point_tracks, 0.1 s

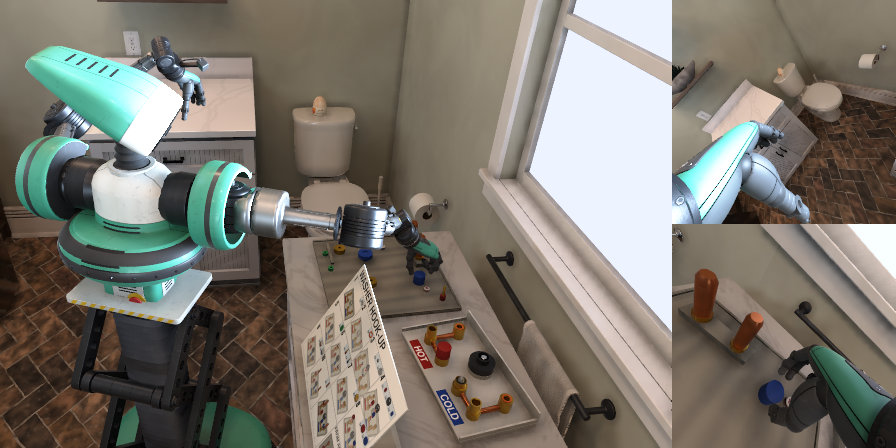R 255 137 1649, -4 83 55, 96 -12 25, 44, tips 15 17 124, 24 77 125, 6 77 125, -10 40 66, -21 39 60. L -423 -341 1623, -4 83 56, -22 54 -81, 96, tips 15 12 123, 21 -106 124, 4 -106 125, -13 -107 122, -28 -104 102. Base. Camera 1884, 4 -83 -56
0: (425.3, 236.0, 1.582)
1: (410.0, 270.1, 1.641)
2: (429.7, 267.2, 1.657)
3: (0.015, 0.017, 0.124)
4: (0.024, 0.077, 0.125)
5: (0.006, 0.077, 0.125)
6: (-0.010, 0.040, 0.066)
7: (-0.021, 0.039, 0.060)
10: (187.9, 68.0, 1.556)
11: (183.4, 115.3, 1.576)
12: (200.4, 101.0, 1.670)
13: (0.015, 0.012, 0.123)
14: (0.021, -0.106, 0.124)
15: (0.004, -0.106, 0.125)
16: (-0.013, -0.107, 0.122)
17: (-0.028, -0.104, 0.102)
base: (0.000, 0.000, 0.000)

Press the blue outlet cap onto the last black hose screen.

0: (424.7, 240.4, 1.591)
1: (410.3, 274.0, 1.650)
2: (428.2, 271.3, 1.664)
3: (0.015, 0.020, 0.124)
4: (0.024, 0.074, 0.125)
5: (0.006, 0.075, 0.125)
10: (188.0, 68.0, 1.556)
11: (183.5, 115.3, 1.576)
12: (200.5, 101.0, 1.670)
